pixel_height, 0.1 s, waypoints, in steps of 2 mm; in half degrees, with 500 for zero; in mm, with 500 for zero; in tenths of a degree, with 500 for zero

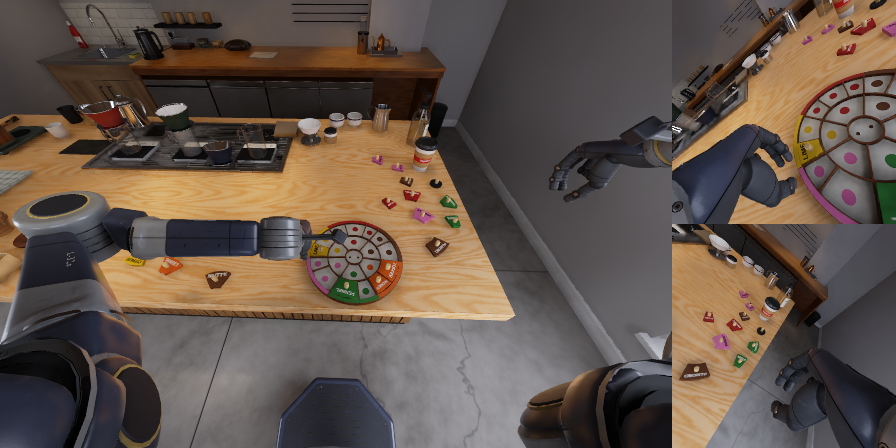R 477 309 357, 0 100 0, 3 0 100, 20, tips 15 29 124, 24 64 125, 6 64 125, -10 40 66, -21 39 60. L -84 509 341, 0 100 0, 4 0 -100, 21, tips 15 -29 124, 24 -64 125, 6 -65 125, -10 -41 66, -22 -39 59. Base. Camera 1530, 0 76 65, 100 0 0

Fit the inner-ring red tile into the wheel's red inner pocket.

R564189610500500500499t500500500i500500500m500500500r500501500l500500500 L283243511500506500499t500500500i500500500m500500500r500501500l500500500 B499500500
